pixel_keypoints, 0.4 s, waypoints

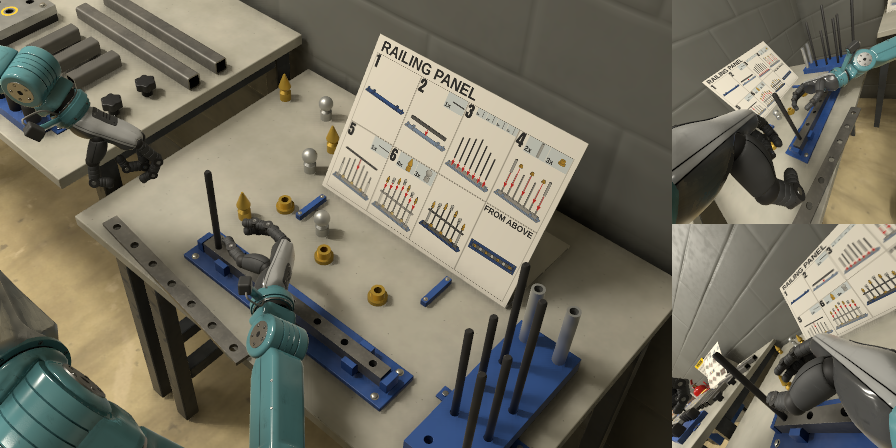R -152 18 1367, -72 -43 54, 69 -52 50, 25, tips 15 27 124, 24 67 126, 6 67 125. L -331 -60 1363, 6 85 53, -98 16 -14, 23, tips 17 -20 107, 16 -74 108, 6 -43 74. Base. Camera 1117, 0 -69 -73

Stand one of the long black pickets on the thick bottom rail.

R493696414449619436474606428t500500500i500500500m500500500 L278340500281445500305440500t500501500i500500501m500500500 B500500500
